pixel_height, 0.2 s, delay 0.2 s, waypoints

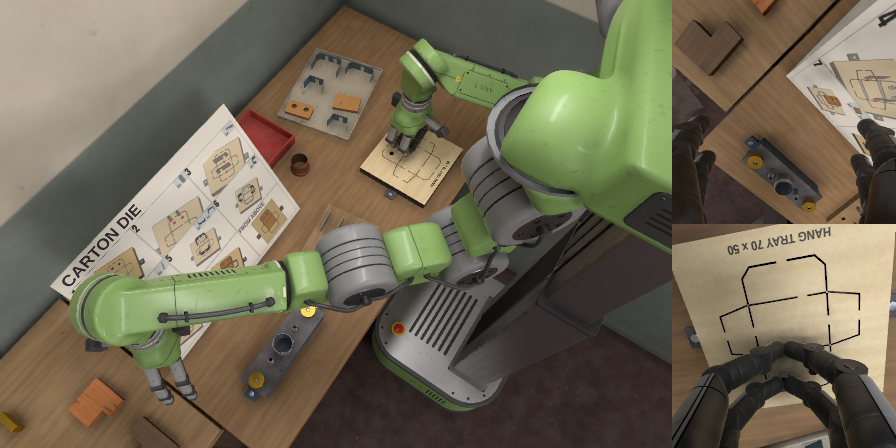R 159 941 653, -1 100 0, -68 0 -73, 0, tips 18 -6 146, 18 7 146, -18 7 146, -18 -8 146. L -263 815 158, 0 100 0, -18 0 98, 126, tips 18 74 147, 18 -74 147, -18 -74 147, -18 74 147. Base. Camera 979, 0 90 43, 100 0 0

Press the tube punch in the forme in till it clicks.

R404141053500499498517t500488500i500511500m500511500r500491500 L176348164501500500500 B500500500
